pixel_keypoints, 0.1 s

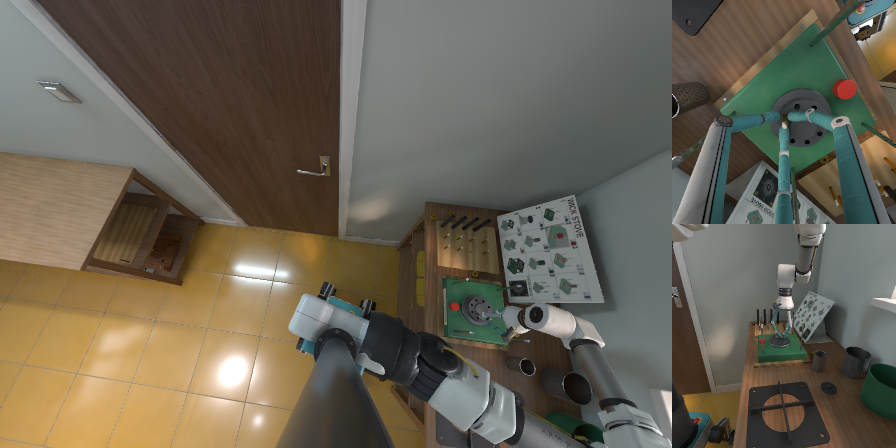R 599 375 949, 0 37 93, -22 -91 36, 15, tips 0 -14 199, 12 7 199, -12 7 199. Base. Camera 1137, -1 -37 -93

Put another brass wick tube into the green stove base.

R677639468657649469652630474t500498500i502501500m498501500 B500500500
